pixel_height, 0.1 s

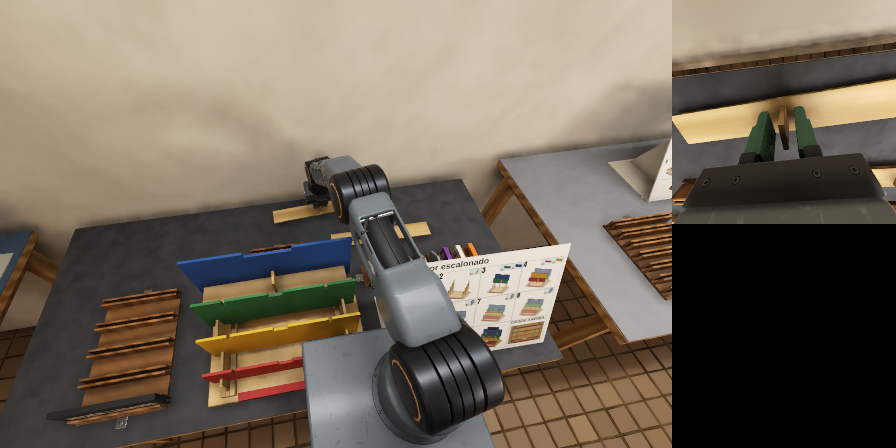R -57 799 669, -5 98 20, 97 0 23, 26. Base. Camera 848, 0 81 58, 100 0 0

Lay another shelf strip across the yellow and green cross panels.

R319200049500500500474 B500500500
